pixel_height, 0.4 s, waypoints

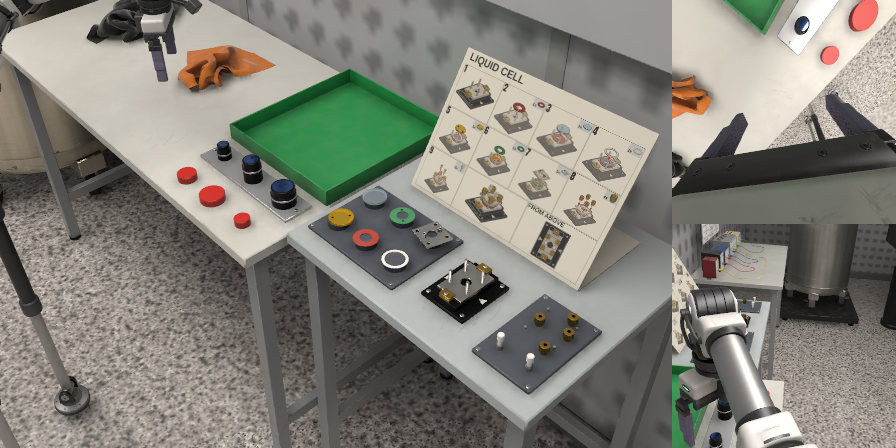R -397 809 1515, 0 100 0, 1 0 -100, 110. Base. Camera 1006, -3 64 76, 100 4 0

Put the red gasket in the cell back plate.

R166061198 B526448521
